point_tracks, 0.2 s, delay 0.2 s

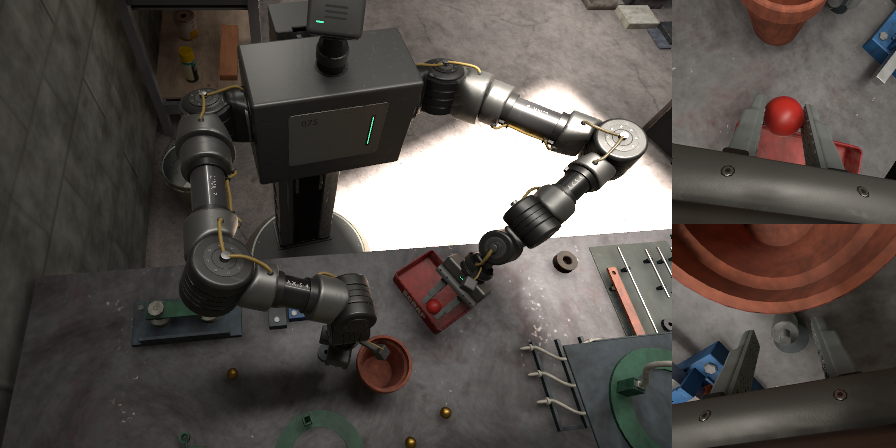R 3 286 1011, -9 47 88, -19 85 -48, 50. L 223 188 1009, -55 68 48, -60 -73 33, 33. Base. Camera 1080, 9 -47 -88
0: (341.9, 334.8, 0.906)
1: (339.4, 333.2, 1.028)
2: (333.5, 363.6, 0.994)
10: (470.0, 272.4, 0.951)
11: (425.3, 296.3, 1.018)
12: (441.1, 314.7, 1.000)
base: (0.000, 0.000, 0.000)

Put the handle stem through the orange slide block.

0: (341.2, 337.0, 0.922)
1: (338.9, 335.2, 1.044)
2: (333.1, 365.3, 1.010)
10: (470.0, 272.3, 0.951)
11: (430.1, 301.9, 1.012)
12: (436.2, 308.9, 1.005)
